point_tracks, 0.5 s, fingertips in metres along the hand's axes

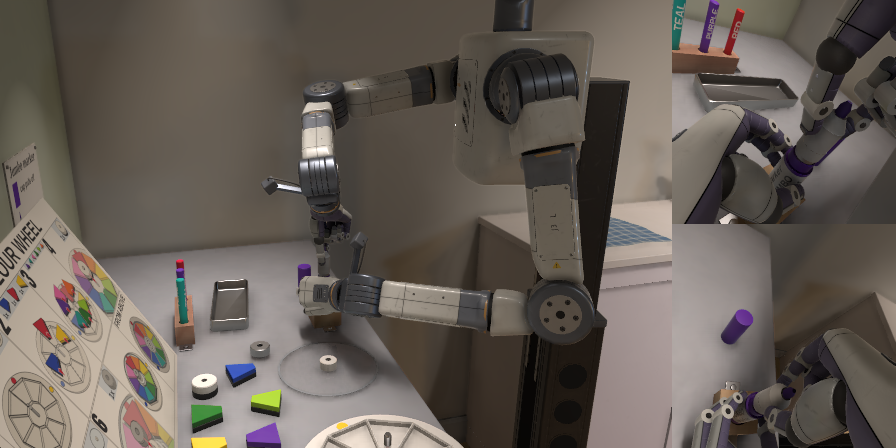R -26 67 1186, 0 96 29, 18 -29 94, 10, tips 16 30 124, 16 65 125, 7 45 63, -10 43 56, -22 42 51. L -25 139 1205, 13 16 98, 99 4 -14, 23, tips 16 -28 124, 24 -66 125, 5 -66 125, -10 -43 56, -22 -41 51. Camera 568, 0 -95 -30
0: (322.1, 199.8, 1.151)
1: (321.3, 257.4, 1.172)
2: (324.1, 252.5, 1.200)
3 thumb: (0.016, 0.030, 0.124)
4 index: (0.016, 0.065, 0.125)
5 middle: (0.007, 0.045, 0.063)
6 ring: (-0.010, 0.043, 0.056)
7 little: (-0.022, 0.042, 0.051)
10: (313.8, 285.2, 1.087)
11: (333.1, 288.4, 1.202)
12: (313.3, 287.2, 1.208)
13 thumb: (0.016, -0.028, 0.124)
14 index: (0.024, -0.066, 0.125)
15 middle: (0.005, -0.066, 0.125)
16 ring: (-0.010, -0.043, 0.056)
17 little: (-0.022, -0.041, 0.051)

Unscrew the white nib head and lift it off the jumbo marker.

0: (322.1, 198.8, 1.150)
1: (322.1, 255.7, 1.176)
2: (323.6, 252.4, 1.195)
3 thumb: (0.016, 0.044, 0.120)
4 index: (0.017, 0.052, 0.121)
6 ring: (-0.010, 0.044, 0.055)
7 little: (-0.021, 0.041, 0.051)
10: (313.8, 286.0, 1.087)
11: (329.7, 288.9, 1.202)
12: (316.8, 288.2, 1.206)
13 thumb: (0.020, -0.069, 0.103)
14 index: (0.021, -0.045, 0.117)
15 middle: (0.005, -0.046, 0.116)
16 ring: (-0.011, -0.042, 0.056)
17 little: (-0.021, -0.041, 0.052)
